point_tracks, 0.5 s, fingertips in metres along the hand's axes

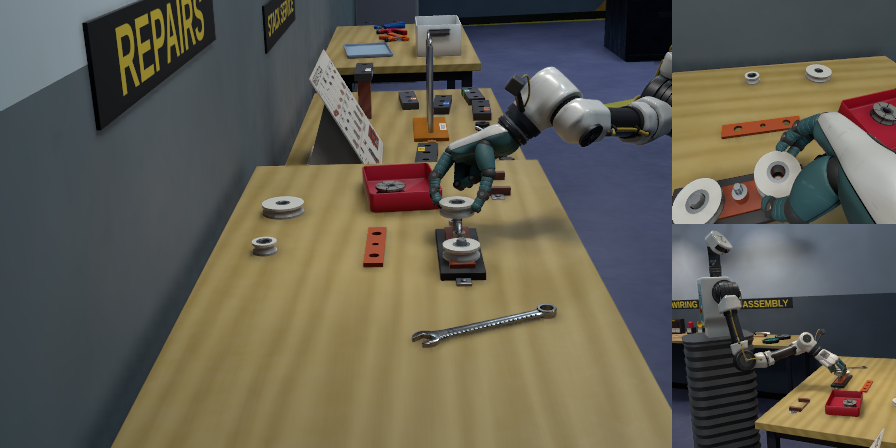R 192 -37 1460, -27 95 -16, -83 -15 53, 50, tips 15 12 124, 24 77 125, 6 77 125, -10 43 56, -22 42 51. Base. Camera 534, -4 -94 -33
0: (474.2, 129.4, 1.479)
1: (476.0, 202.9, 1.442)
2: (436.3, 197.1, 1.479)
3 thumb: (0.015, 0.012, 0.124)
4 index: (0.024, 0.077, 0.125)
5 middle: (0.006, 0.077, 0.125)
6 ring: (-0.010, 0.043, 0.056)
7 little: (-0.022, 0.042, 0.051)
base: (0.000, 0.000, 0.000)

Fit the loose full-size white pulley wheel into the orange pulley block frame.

0: (474.4, 135.7, 1.482)
1: (472.0, 208.5, 1.449)
2: (440.6, 203.8, 1.478)
3 thumb: (0.016, 0.026, 0.123)
4 index: (0.024, 0.070, 0.124)
5 middle: (0.006, 0.070, 0.123)
6 ring: (-0.010, 0.044, 0.055)
